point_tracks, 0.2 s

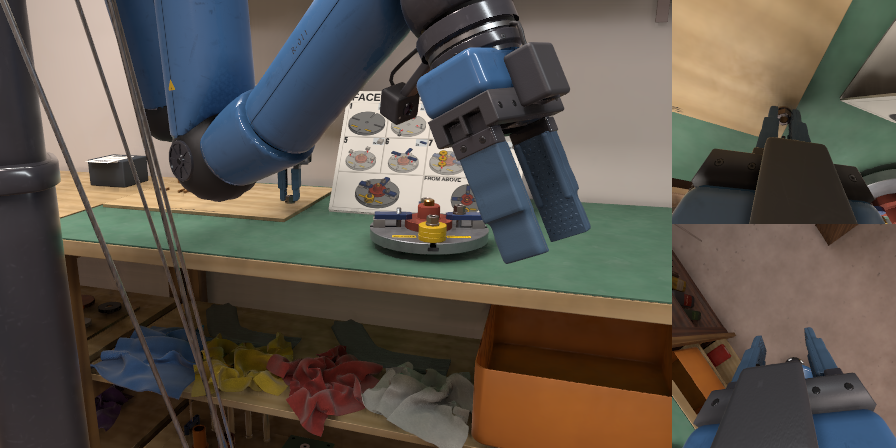R 140 4 410, 34 94 -7, -68 20 -70, 57. L -104 -66 1380, 1 96 26, 99 3 -14, 18. Base. Camera 337, -1 -97 -26
0: (478.5, 65.2, 0.418)
1: (566.7, 217.9, 0.437)
2: (515.5, 241.3, 0.383)
10: (287.3, 140.8, 1.348)
11: (297.2, 194.0, 1.377)
12: (280.8, 193.6, 1.382)
base: (0.000, 0.000, 0.000)

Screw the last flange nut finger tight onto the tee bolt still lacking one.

0: (478.9, 65.5, 0.418)
1: (567.1, 218.3, 0.437)
2: (515.9, 241.8, 0.382)
10: (296.8, 133.4, 1.320)
11: (302.6, 187.7, 1.350)
12: (293.6, 187.8, 1.350)
